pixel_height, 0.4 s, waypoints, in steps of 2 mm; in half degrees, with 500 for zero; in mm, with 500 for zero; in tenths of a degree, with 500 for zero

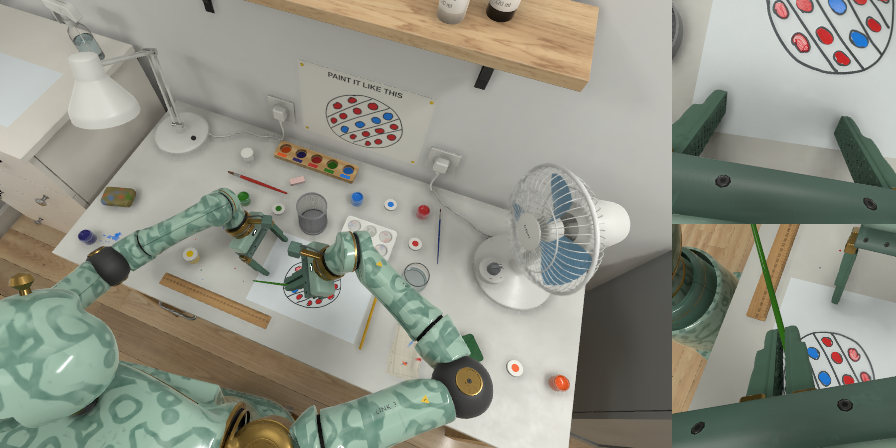R -93 821 268, -64 76 -7, -12 -1 99, 5. L -157 933 386, 50 84 -22, -41 0 -91, 96. Base. Camera 1700, 1 89 46, 100 -1 0

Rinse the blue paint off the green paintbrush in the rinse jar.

R338276457502565520496 L273254381501500502501 B500500500
